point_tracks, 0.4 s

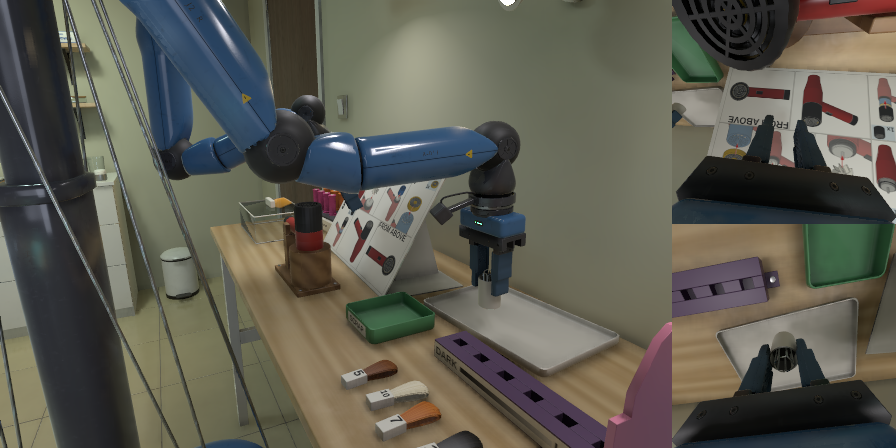R 254 97 691, 8 96 28, -41 -23 88, 35. L 41 -47 951, 45 86 22, -13 -19 97, 30. Base. Camera 377, -3 -96 -26
0: (490.4, 211.6, 0.657)
1: (501.2, 287.4, 0.667)
2: (476.8, 275.8, 0.715)
10: (328.8, 155.0, 0.924)
11: (351.0, 200.9, 0.975)
12: (354.7, 203.9, 0.926)
base: (0.000, 0.000, 0.000)

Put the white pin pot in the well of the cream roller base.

0: (439.8, 169.5, 0.662)
1: (455.8, 243.1, 0.679)
2: (438.9, 234.0, 0.725)
10: (328.6, 154.9, 0.924)
11: (350.8, 200.8, 0.975)
12: (354.6, 203.8, 0.926)
